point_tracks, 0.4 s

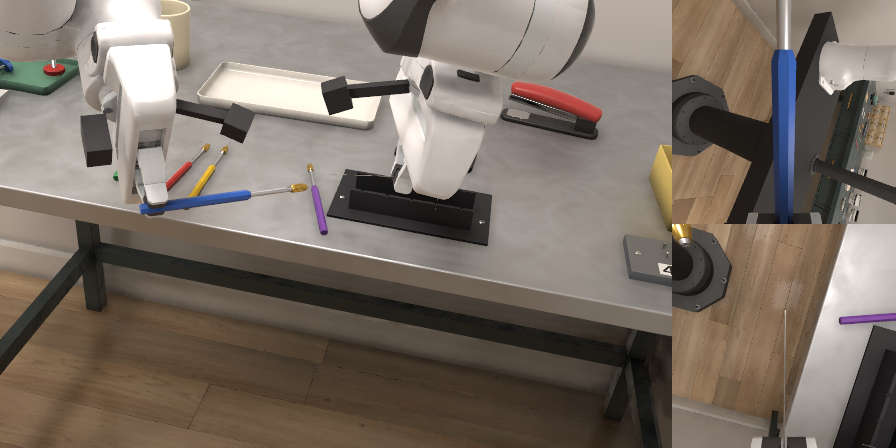R 69 -50 792, -30 80 52, -6 -57 82, 3. L -163 -24 699, 26 92 -30, 28 -36 -89, 8. Camera 516, 8 -83 -56
0: (446.8, 68.4, 0.729)
1: (404.0, 180.0, 0.782)
2: (400.9, 168.3, 0.801)
10: (129.9, 81.7, 0.735)
11: (155.1, 190.6, 0.687)
12: (152.8, 202.8, 0.712)

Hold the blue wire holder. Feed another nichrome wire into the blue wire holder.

0: (428.7, 62.0, 0.721)
1: (392.1, 179.8, 0.768)
2: (382.1, 166.6, 0.788)
10: (130.2, 81.7, 0.735)
11: (155.1, 192.4, 0.691)
12: (153.4, 201.1, 0.708)
